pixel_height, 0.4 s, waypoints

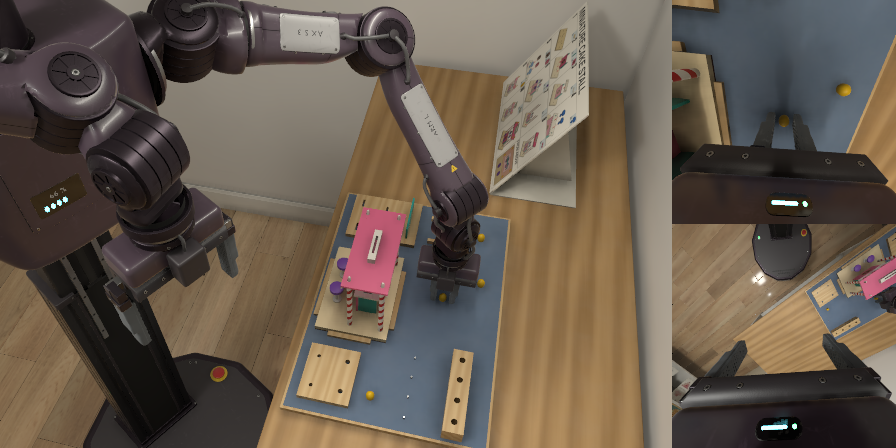R -176 594 402, 0 100 0, 70 0 72, 110. L 190 1087 735, 0 100 0, 97 0 -24, 25. Base. Camera 1114, -2 76 65, 100 2 0

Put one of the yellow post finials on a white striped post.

R185296520 L442294027500500499475 B500500500
